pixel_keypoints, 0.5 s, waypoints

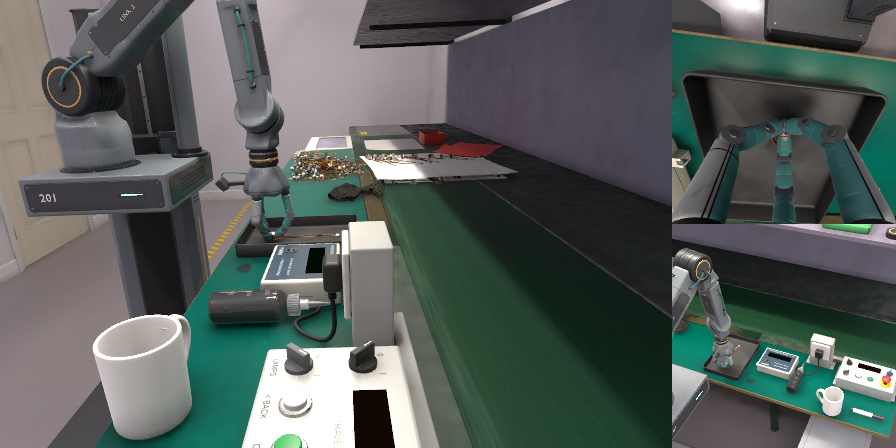R -142 20 940, 4 95 31, 41 -30 86, 7, tips 0 -10 145, 10 4 145, -12 7 146. Camera 321, -4 -95 -31

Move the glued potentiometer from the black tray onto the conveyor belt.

R452388463457476465462472459t500511494i487497493m516490490
